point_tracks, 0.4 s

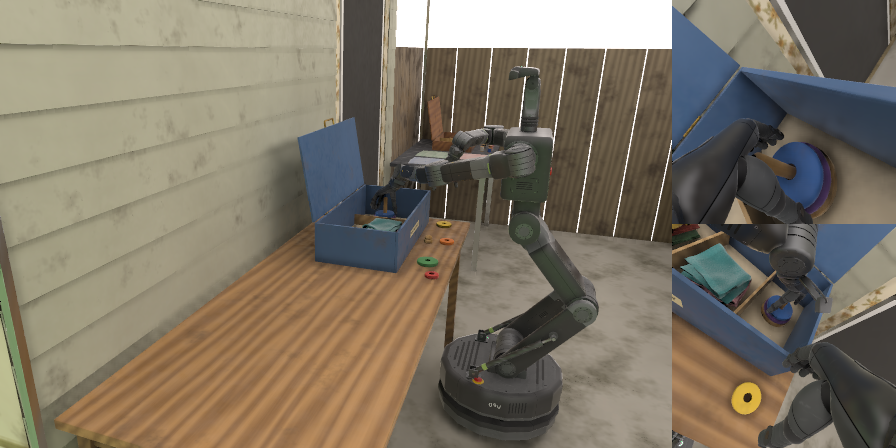R 506 -176 2437, 19 95 24, -92 9 39, 87, tips 15 -4 124, 21 98 125, 4 98 125, -12 98 122, -28 98 106. L 239 -72 2511, -1 95 31, 70 23 -68, 96, tips 16 11 123, 21 -105 125, 4 -105 125, -12 -106 121, -28 -103 103. Base. Camera 1572, 1 -95 -31
0: (440.2, 159.8, 2.408)
1: (455.5, 183.8, 2.416)
2: (432.5, 186.4, 2.457)
3: (0.015, -0.004, 0.124)
4: (0.021, 0.098, 0.125)
5: (0.004, 0.098, 0.125)
6: (-0.012, 0.098, 0.122)
7: (-0.028, 0.098, 0.106)
10: (386.0, 183.5, 2.474)
11: (394.5, 210.5, 2.472)
12: (375.9, 205.5, 2.550)
13: (0.016, 0.011, 0.123)
14: (0.021, -0.105, 0.125)
15: (0.004, -0.105, 0.125)
16: (-0.012, -0.106, 0.121)
17: (-0.028, -0.103, 0.103)
base: (0.000, 0.000, 0.000)

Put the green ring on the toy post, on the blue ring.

0: (440.2, 159.8, 2.408)
1: (455.5, 183.8, 2.416)
2: (432.6, 186.4, 2.457)
6: (-0.012, 0.099, 0.122)
10: (386.5, 175.2, 2.462)
11: (395.0, 202.3, 2.460)
12: (376.3, 197.5, 2.538)
14: (0.021, -0.105, 0.124)
